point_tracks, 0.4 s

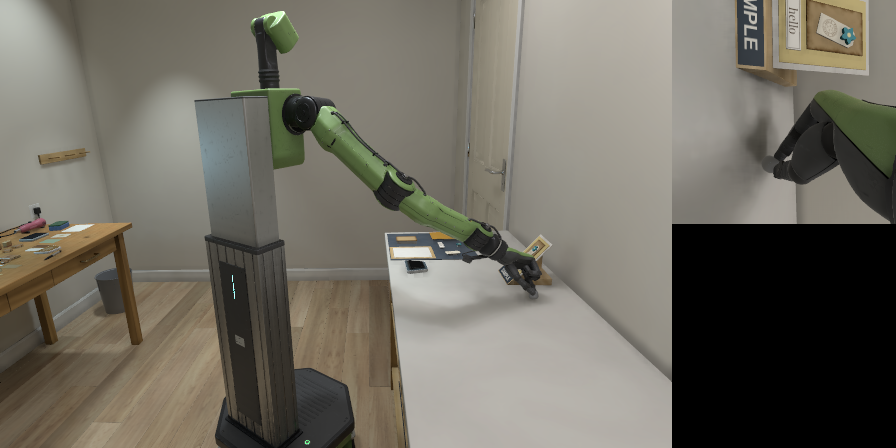R 567 189 1212, 38 85 -37, 85 -17 49, 0, tips 11 33 125, 17 49 125, 6 45 64, -10 42 57. Base. Camera 561, -4 -96 -27
0: (509.9, 252.3, 1.256)
1: (530.1, 289.7, 1.207)
2: (534.4, 287.9, 1.217)
3: (0.011, 0.033, 0.125)
4: (0.017, 0.049, 0.125)
5: (0.006, 0.045, 0.064)
6: (-0.010, 0.042, 0.057)
base: (0.000, 0.000, 0.000)

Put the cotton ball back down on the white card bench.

0: (509.9, 253.9, 1.257)
1: (530.1, 291.3, 1.208)
2: (534.4, 289.5, 1.218)
3: (0.015, 0.033, 0.124)
4: (0.016, 0.057, 0.125)
5: (0.006, 0.044, 0.069)
6: (-0.010, 0.041, 0.060)
